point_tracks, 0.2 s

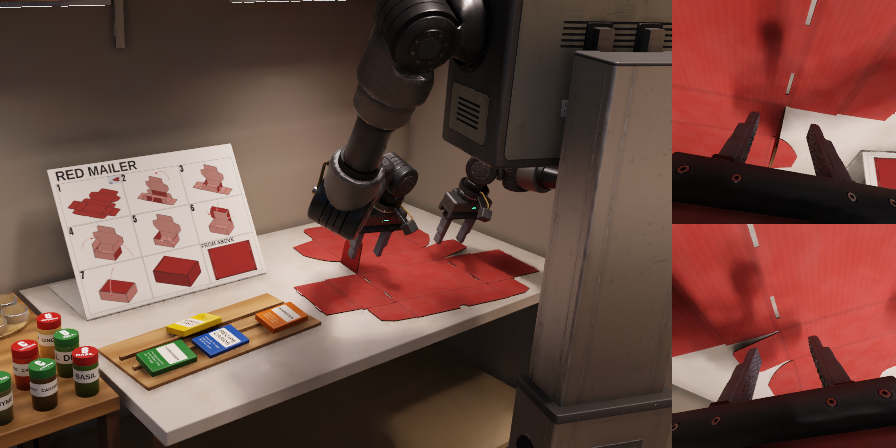R 268 31 1947, -30 78 56, -86 4 -51, 56. L 66 60 1832, -27 78 57, -86 7 -50, 56. Base. Camera 741, 5 -94 -34
0: (468.8, 195.7, 1.880)
1: (461.7, 235.5, 1.966)
2: (436.1, 237.1, 1.927)
10: (381.1, 207.6, 1.764)
11: (349.9, 251.7, 1.813)
12: (379.1, 248.8, 1.851)
base: (0.000, 0.000, 0.000)

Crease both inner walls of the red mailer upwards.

0: (484.7, 201.4, 1.866)
1: (480.4, 241.8, 1.954)
2: (450.3, 244.2, 1.908)
10: (390.7, 212.8, 1.746)
11: (351.3, 256.1, 1.778)
12: (385.0, 257.9, 1.827)
